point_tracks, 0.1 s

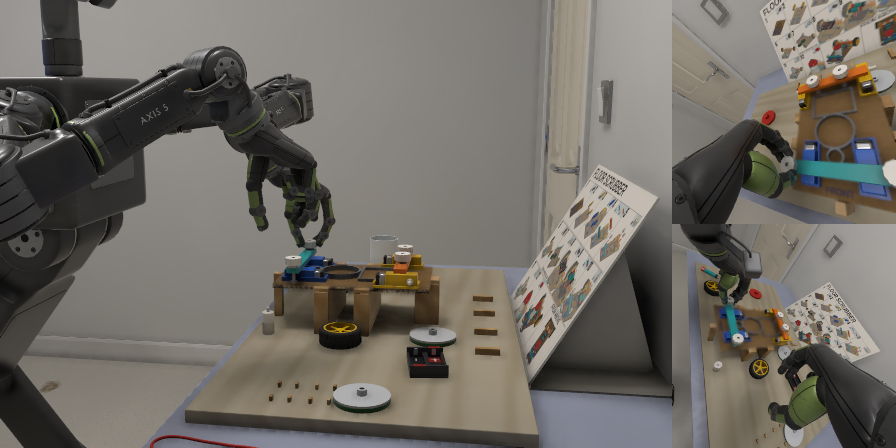R -76 -7 1029, 0 98 18, 82 -10 56, 42, tips 15 18 124, 24 76 125, 6 75 125, -10 40 66, -22 39 59. L -47 26 1310, 0 98 18, -92 7 -38, 16, tips 16 -30 124, 24 -62 125, 7 -62 125, -10 -41 57, -21 -41 52. Base. Camera 1221, -1 -98 -18
0: (279.4, 131.0, 1.007)
1: (260.6, 219.9, 1.011)
2: (299.3, 215.6, 1.046)
3: (0.015, 0.018, 0.124)
4: (0.024, 0.076, 0.125)
5: (0.006, 0.075, 0.125)
6: (-0.010, 0.040, 0.066)
7: (-0.022, 0.039, 0.059)
10: (307.8, 170.4, 1.288)
11: (298.8, 238.7, 1.303)
12: (318.1, 237.1, 1.316)
13: (0.016, -0.030, 0.124)
14: (0.024, -0.062, 0.125)
15: (0.007, -0.062, 0.125)
16: (-0.010, -0.041, 0.057)
17: (-0.021, -0.041, 0.052)
base: (0.000, 0.000, 0.000)

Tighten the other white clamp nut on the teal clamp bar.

0: (279.8, 130.9, 1.007)
1: (261.0, 219.9, 1.011)
2: (299.7, 215.5, 1.046)
5: (0.007, 0.076, 0.126)
7: (-0.021, 0.039, 0.059)
10: (308.2, 171.0, 1.287)
11: (302.9, 238.8, 1.307)
12: (315.0, 238.3, 1.310)
13: (0.018, -0.057, 0.114)
14: (0.022, -0.049, 0.121)
15: (0.005, -0.049, 0.120)
17: (-0.021, -0.042, 0.051)
base: (0.000, 0.000, -0.001)
